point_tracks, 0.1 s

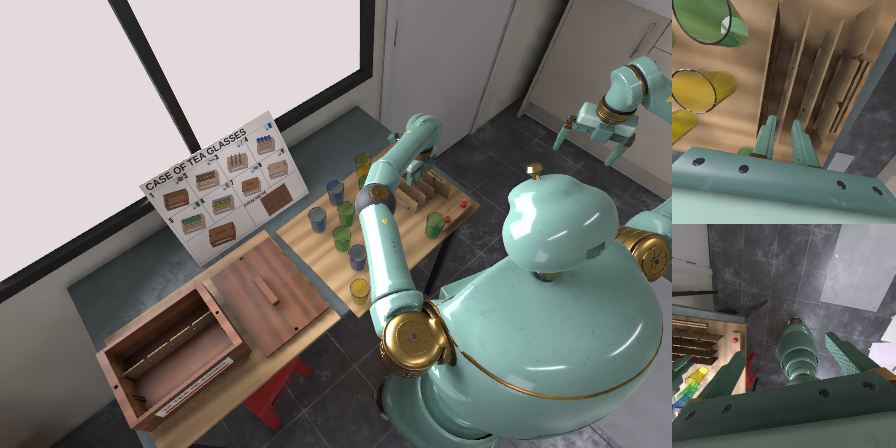R 604 -176 953, 4 51 86, 89 37 -26, 110. L 239 -138 1200, 4 53 85, 74 -59 33, 22. Base. Camera 1066, -5 -52 -85
0: (610.0, 113.8, 0.850)
1: (554.7, 142.5, 0.970)
2: (611.1, 159.6, 0.935)
10: (418.2, 151.7, 1.098)
11: (417.4, 174.5, 1.207)
12: (408.2, 182.0, 1.193)
base: (0.000, 0.000, 0.000)

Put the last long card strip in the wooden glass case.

0: (609.8, 113.9, 0.849)
1: (554.4, 142.6, 0.969)
2: (610.9, 159.7, 0.935)
10: (417.7, 151.8, 1.099)
11: (416.9, 174.6, 1.207)
12: (407.7, 182.1, 1.194)
base: (0.005, -0.012, -0.001)
